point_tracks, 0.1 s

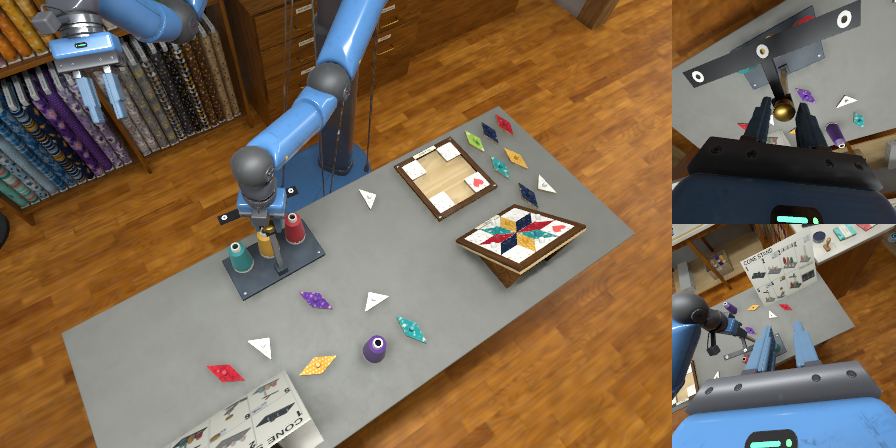R -392 -190 712, 18 94 28, -97 22 -13, 28. L -154 1 943, -1 47 88, 100 4 -1, 36. Base. Camera 2005, 1 -47 -88
0: (83.5, 38.7, 0.678)
1: (122.3, 110.3, 0.715)
2: (93.6, 115.6, 0.709)
10: (260.0, 195.7, 0.837)
11: (280.1, 224.0, 0.943)
12: (255.6, 222.9, 0.943)
base: (0.000, 0.000, 0.000)

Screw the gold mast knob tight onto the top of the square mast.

0: (83.6, 38.7, 0.678)
1: (122.4, 110.3, 0.715)
2: (93.7, 115.6, 0.709)
10: (259.9, 195.8, 0.837)
11: (280.1, 222.2, 0.945)
12: (255.4, 224.9, 0.941)
